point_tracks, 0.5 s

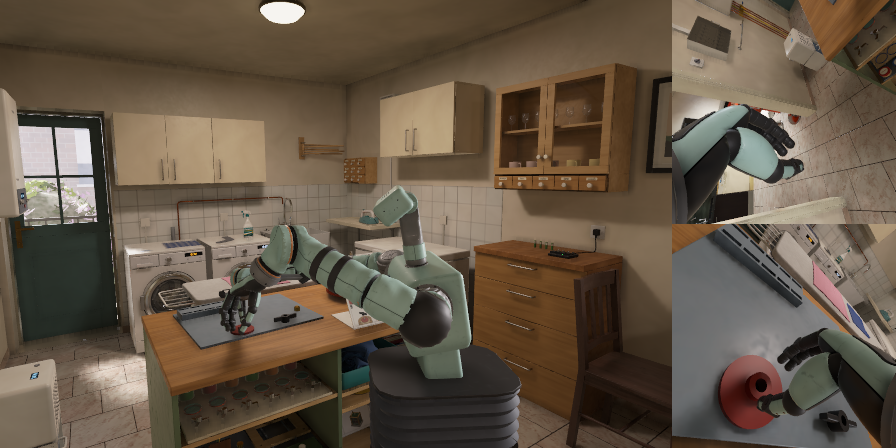R -367 362 1568, 1 99 12, -22 -12 97, 45, tips 13 11 105, 18 69 106, 4 68 106. L -200 208 813, -18 97 -18, 86 6 -51, 15, tips 13 -26 105, 17 -54 105, 4 -53 105. Base. Camera 1474, -1 -99 -12
0: (239.4, 286.0, 1.553)
1: (240.7, 318.9, 1.536)
2: (240.8, 313.2, 1.599)
3: (0.013, 0.011, 0.105)
4: (0.018, 0.069, 0.106)
5: (0.004, 0.068, 0.106)
10: (249.0, 267.4, 0.835)
11: (242.2, 327.7, 0.804)
12: (229.6, 324.4, 0.822)
13: (0.013, -0.026, 0.105)
14: (0.017, -0.054, 0.105)
15: (0.004, -0.053, 0.105)
base: (0.000, 0.000, 0.000)

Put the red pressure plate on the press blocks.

0: (239.7, 294.8, 1.557)
1: (241.0, 327.8, 1.540)
2: (241.0, 321.7, 1.604)
5: (0.004, 0.068, 0.105)
10: (249.0, 267.3, 0.835)
11: (242.2, 327.7, 0.805)
12: (229.6, 324.3, 0.823)
13: (0.013, -0.025, 0.104)
